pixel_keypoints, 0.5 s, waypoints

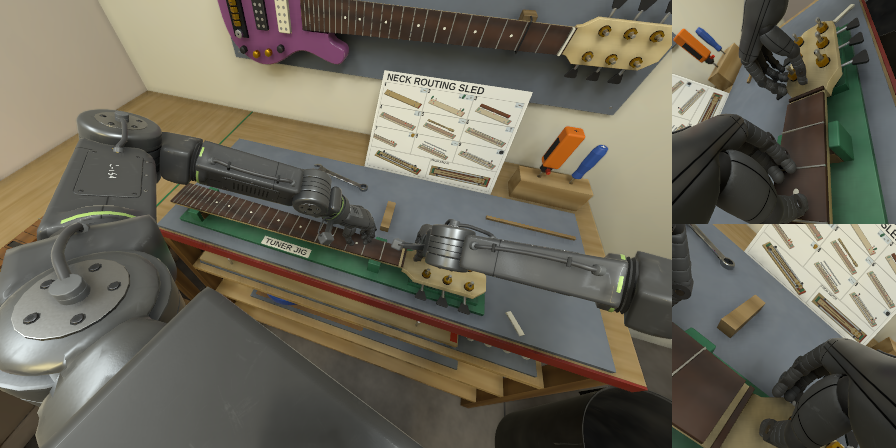R 195 66 634, -6 59 80, 33 -75 57, 24, tips 13 23 104, 18 56 105, 4 62 106, -10 57 102, -23 58 92. L 54 41 644, 1 61 79, -97 19 -14, 20, tips 13 -24 104, 18 -56 105, 3 -56 105, -11 -56 102, -23 -58 92. Base. Head 33 52. Camera 616, 0 -61 -79

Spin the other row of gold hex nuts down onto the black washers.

R656519458628572466628553461t500500500i500500500m499493498r500500500l500500500 L525479513514528512527524510t500498500i500499500m500500500r500500500l500500500 B500500500
